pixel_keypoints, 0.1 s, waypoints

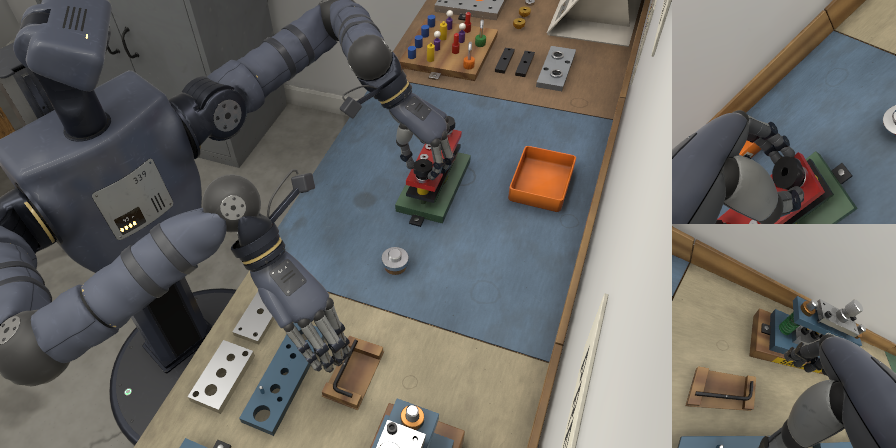R -31 146 899, 10 66 74, 68 50 -54, 96, tips 15 -12 123, 21 106 124, 4 106 125, -13 107 122, -28 104 102. L 157 -104 1148, 10 66 74, -85 -33 41, 31, tips 15 -24 124, 24 -69 125, 6 -70 125, -10 -41 57, -22 -41 51. Camera 915, -10 -66 -74

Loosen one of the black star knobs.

R466577500 L585336501575418490594409512t502479495i499510498m499511496r500499499l500500500
